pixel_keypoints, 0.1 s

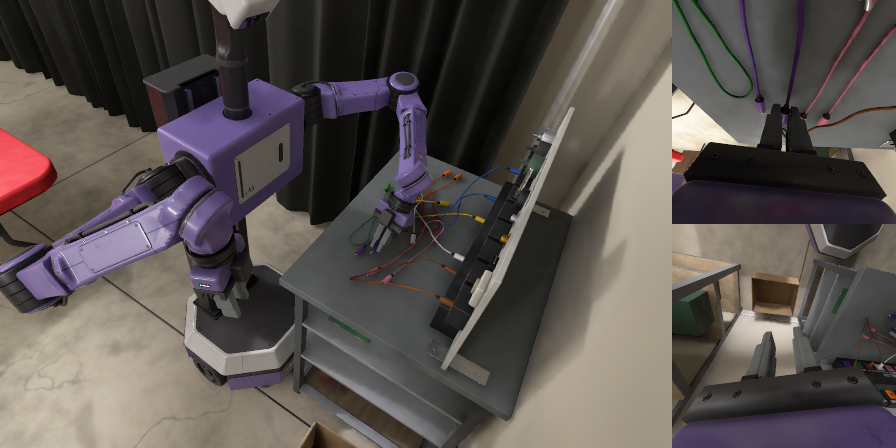R -171 131 691, 7 72 70, 20 -69 69, 27. L 117 58 1114, -38 82 43, 68 56 -47, 12. Base. Camera 1674, 8 -69 -72

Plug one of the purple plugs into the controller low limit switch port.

R380544500 L559446461550510467542506459 B500500500
